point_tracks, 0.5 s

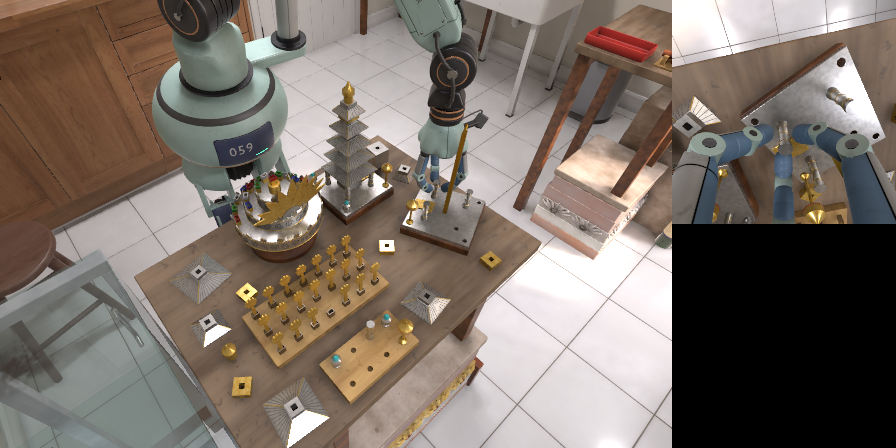R 205 -84 841, 6 71 70, -3 70 -71, 22, tips 0 -20 146, 16 9 146, -16 9 146. Base. Camera 655, -3 -65 -76
0: (442.8, 131.3, 0.756)
1: (433.9, 175.7, 0.855)
2: (436.9, 188.6, 0.826)
3: (0.000, -0.020, 0.146)
4: (0.016, 0.009, 0.146)
5: (-0.016, 0.009, 0.146)
base: (0.000, 0.000, 0.000)

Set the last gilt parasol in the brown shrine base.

0: (442.1, 123.1, 0.745)
1: (432.7, 167.2, 0.849)
2: (436.7, 184.1, 0.810)
3: (0.000, -0.026, 0.147)
4: (0.022, 0.013, 0.147)
5: (-0.022, 0.013, 0.146)
